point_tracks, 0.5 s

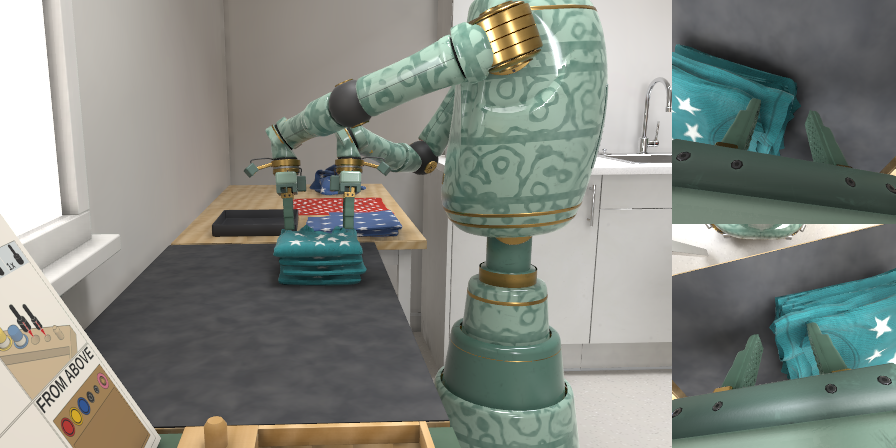R 29 0 1477, -3 100 -1, 5 -1 -100, 52. L -110 2 1470, 6 100 -1, -4 1 100, 52. Base. Camera 1180, -1 -98 -20
0: (348.4, 172.4, 1.478)
1: (346.0, 223.2, 1.513)
2: (348.2, 222.9, 1.441)
10: (285.4, 173.1, 1.471)
11: (289.0, 224.0, 1.506)
12: (288.0, 223.8, 1.434)
base: (0.000, 0.000, 0.000)

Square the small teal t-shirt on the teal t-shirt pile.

0: (348.4, 171.9, 1.483)
1: (345.7, 221.0, 1.528)
2: (347.9, 223.4, 1.456)
10: (285.6, 172.5, 1.476)
11: (289.0, 221.8, 1.522)
12: (288.1, 224.2, 1.449)
